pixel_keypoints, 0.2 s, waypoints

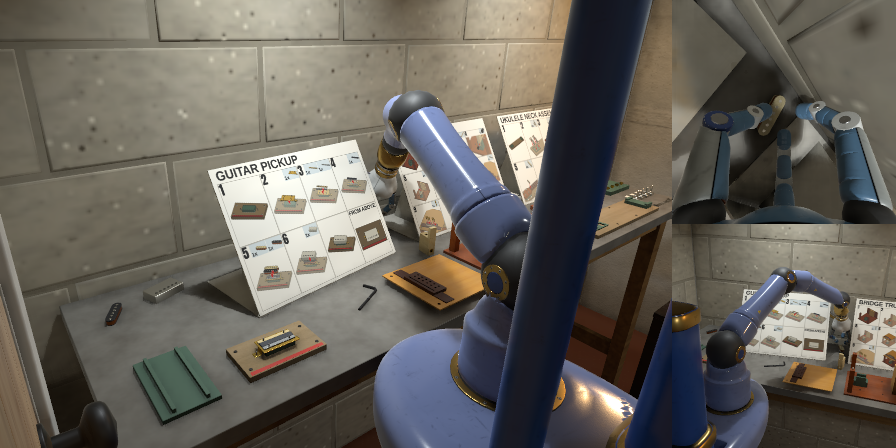R 93 -35 1338, -22 67 71, 52 -53 67, 32, tips 0 -24 146, 21 12 146, -20 12 146. Base. Camera 529, 2 -92 -38

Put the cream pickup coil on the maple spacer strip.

R545435501527490499538474503t500500500i501500500m499500500 B500500500
